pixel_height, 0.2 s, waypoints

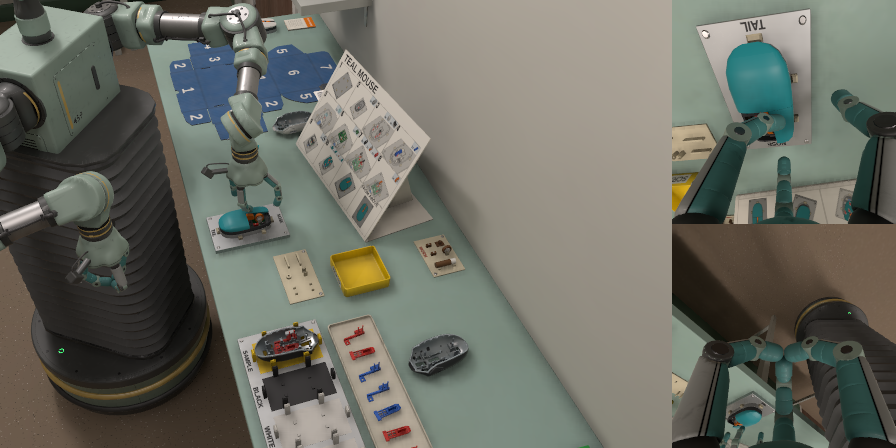R -430 1042 889, 0 100 0, -67 0 74, 3, tips 0 -10 133, 8 5 133, -8 4 133. L -191 1116 1205, 0 100 0, -67 0 75, 73, tips 0 64 147, 6 -4 146, -55 -31 147. Base. Camera 1175, 1 70 72, 100 -1 0

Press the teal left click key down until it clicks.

R113283132500500500501t500500500i500500500m500500500 L250206052500500500501i500500500m500500500 B500500500
